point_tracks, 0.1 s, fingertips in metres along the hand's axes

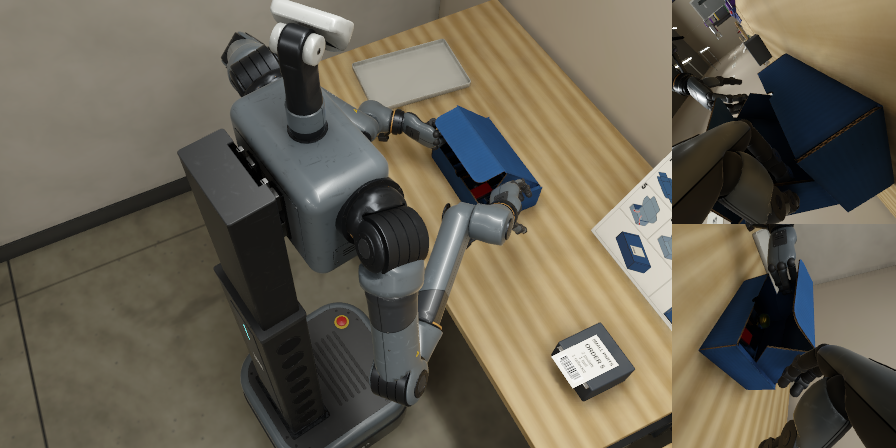R 412 -23 1494, 65 31 69, -7 -88 47, 60, tips 17 8 123, 27 85 125, 6 85 124, -16 85 121. L 306 -248 1691, 91 -33 23, -40 -75 53, 0, tips 16 -33 123, 23 -46 123, 6 -48 122, -14 -43 57. Base. Camera 2219, -5 -54 -84
0: (491.6, 194.4, 1.411)
1: (521.1, 228.3, 1.475)
2: (513.8, 197.4, 1.513)
3 thumb: (0.017, 0.008, 0.123)
4 index: (0.027, 0.085, 0.125)
5 middle: (0.006, 0.085, 0.124)
6 ring: (-0.016, 0.085, 0.121)
10: (413.0, 140.2, 1.663)
11: (452.6, 123.6, 1.696)
12: (456.5, 128.8, 1.686)
13 thumb: (0.016, -0.033, 0.123)
14 index: (0.023, -0.046, 0.123)
15 middle: (0.006, -0.048, 0.122)
16 ring: (-0.014, -0.043, 0.057)
base: (0.000, 0.000, 0.000)

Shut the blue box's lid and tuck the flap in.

0: (506.2, 183.1, 1.392)
1: (526.7, 222.2, 1.464)
2: (522.3, 191.0, 1.501)
5 middle: (0.006, 0.084, 0.124)
10: (413.2, 140.4, 1.663)
11: (452.8, 123.8, 1.697)
12: (456.7, 129.0, 1.686)
13 thumb: (0.018, -0.049, 0.118)
14 index: (0.022, -0.033, 0.117)
15 middle: (0.006, -0.045, 0.121)
